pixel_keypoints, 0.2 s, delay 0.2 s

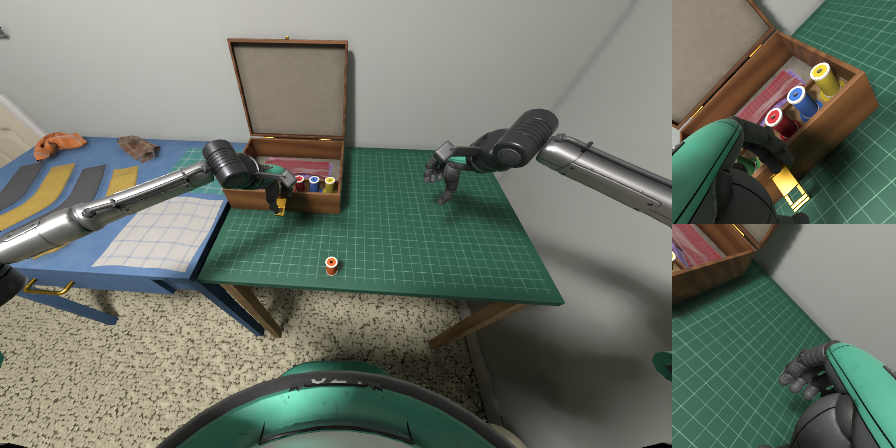R 239 -84 536, 0 61 80, -14 -79 60, 60, tips 15 9 124, 21 84 125, 4 85 126, -13 85 122, -28 87 110. L -145 -61 593, 0 60 80, -25 77 -58, 46, tips 15 -16 125, 24 -77 126, 6 -77 125, -10 -40 66, -22 -39 59. Base. Head 0 48. Camera 546, 0 -61 -79

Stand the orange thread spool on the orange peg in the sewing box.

R620380499604463504593431496i500500500m500500500r500500500 L450433464453503464464470474t500500500i500500500m500500500r500500500l500500500
